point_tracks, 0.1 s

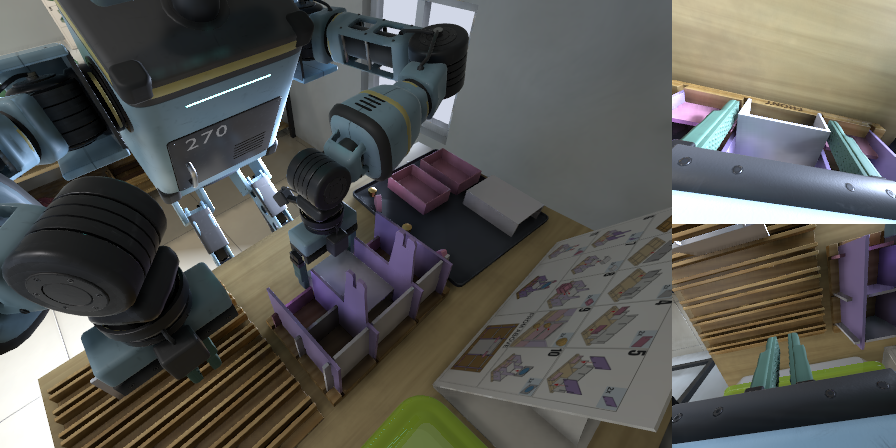R -150 156 373, 4 68 73, 75 -51 43, 12. L -16 76 631, 4 68 73, 75 -51 43, 101. Base. Camera 1322, -4 -68 -73
0: (154.2, 310.5, 0.285)
1: (187.9, 372.9, 0.366)
2: (214.1, 353.3, 0.380)
10: (322.0, 219.9, 0.543)
11: (349.6, 246.1, 0.657)
12: (301.0, 282.1, 0.605)
base: (0.000, 0.000, 0.000)

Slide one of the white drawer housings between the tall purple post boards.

0: (154.3, 310.3, 0.285)
1: (187.9, 372.7, 0.366)
2: (214.1, 353.1, 0.380)
10: (316.0, 213.7, 0.549)
11: (344.4, 240.7, 0.663)
12: (295.8, 275.9, 0.611)
